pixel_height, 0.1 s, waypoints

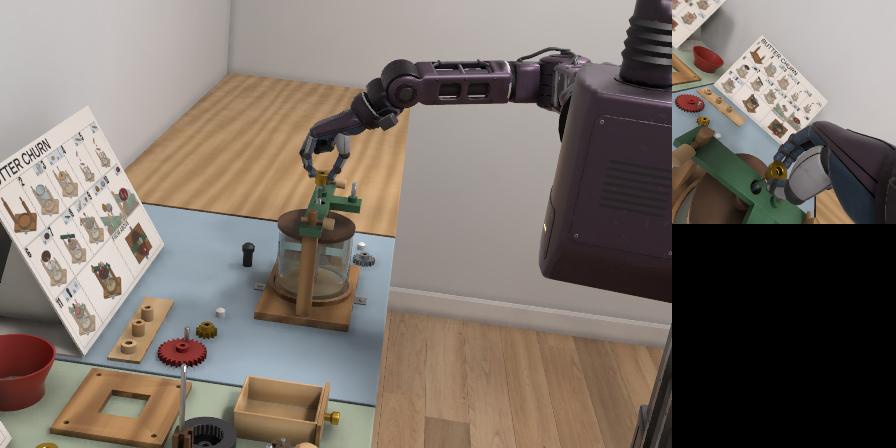R 23 475 1377, -11 99 2, -99 -11 11, 19, tips 13 22 104, 20 53 105, 5 54 106, -8 36 47, -18 36 43. Base. Camera 710, 4 38 92, 99 -10 0

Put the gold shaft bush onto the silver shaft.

R319172232501500494486t501511497i499494498m500494498r500499500l500500500 B500500500
